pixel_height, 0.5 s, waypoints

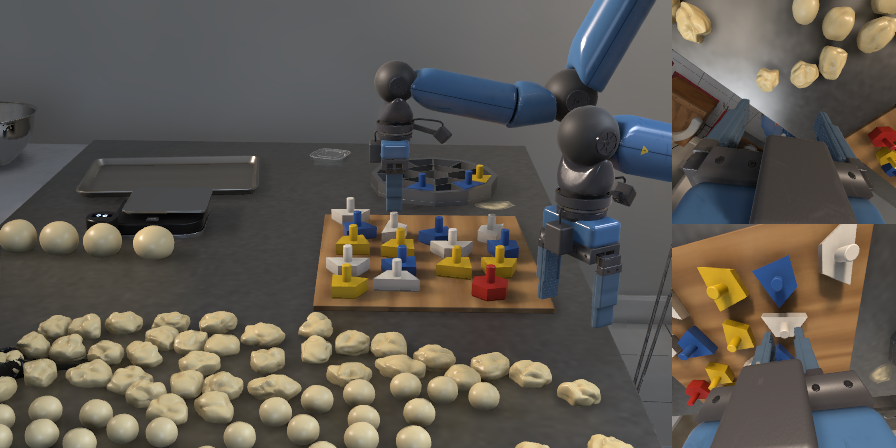R 106 563 1740, 0 100 0, 4 0 100, 30. L 311 523 1189, 0 100 0, -47 0 88, 94. Base. Camera 644, 0 33 94, 100 0 0

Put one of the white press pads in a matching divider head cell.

R392214057499499501500 L574301122 B500500500
